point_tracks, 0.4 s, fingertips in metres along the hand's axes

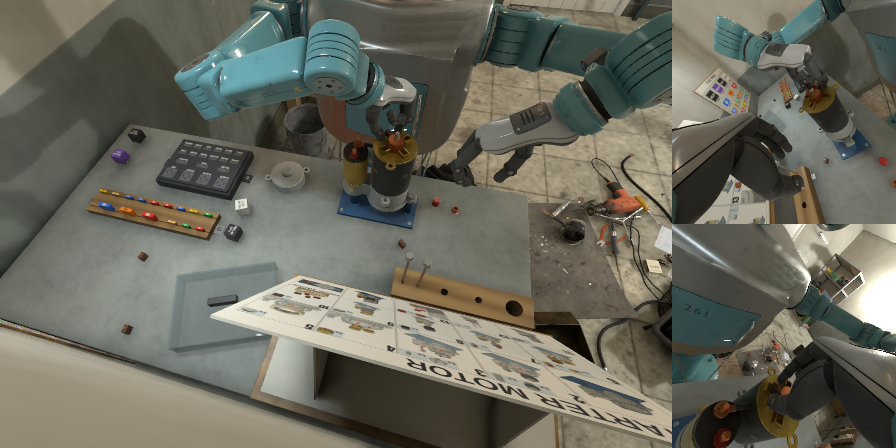R 100 -173 612, 11 49 87, 88 -45 15, 10, tips 15 29 124, 15 65 125, 7 43 69. L 228 -75 511, 3 52 85, 100 0 -4, 36, tips 15 -21 124, 24 -72 125, 6 -72 125. Base. Camera 668, -4 -52 -85
0: (391.8, 72.6, 0.508)
1: (382.1, 133.0, 0.610)
2: (395.9, 126.3, 0.615)
3 thumb: (0.015, 0.029, 0.124)
4 index: (0.015, 0.065, 0.125)
5 middle: (0.007, 0.043, 0.069)
10: (516.0, 112.0, 0.409)
11: (500.7, 174.4, 0.510)
12: (463.8, 174.5, 0.512)
13 thumb: (0.015, -0.021, 0.124)
14 index: (0.024, -0.072, 0.125)
15 middle: (0.006, -0.072, 0.125)
base: (0.000, 0.000, 0.000)

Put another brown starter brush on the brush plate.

0: (373.0, 52.4, 0.461)
1: (364.3, 119.6, 0.565)
2: (382.9, 115.0, 0.566)
3 thumb: (0.015, 0.027, 0.124)
4 index: (0.015, 0.067, 0.125)
5 middle: (0.007, 0.043, 0.072)
10: (516.1, 111.9, 0.409)
11: (500.7, 174.3, 0.510)
12: (463.8, 174.5, 0.512)
13 thumb: (0.016, -0.021, 0.124)
14 index: (0.023, -0.072, 0.125)
